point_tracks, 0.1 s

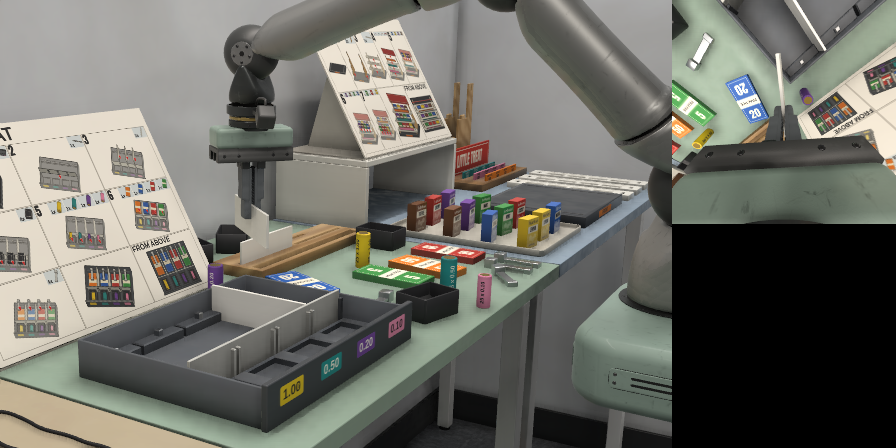R -123 -21 1330, -3 97 23, -92 6 -38, 3. Base. Camera 415, 2 -97 -22
0: (250.3, 125.8, 1.303)
1: (257.5, 208.3, 1.335)
2: (242.3, 209.2, 1.326)
base: (0.000, 0.000, 0.000)

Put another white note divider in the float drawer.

0: (243.2, 130.5, 1.253)
1: (249.2, 216.0, 1.284)
2: (236.2, 217.3, 1.274)
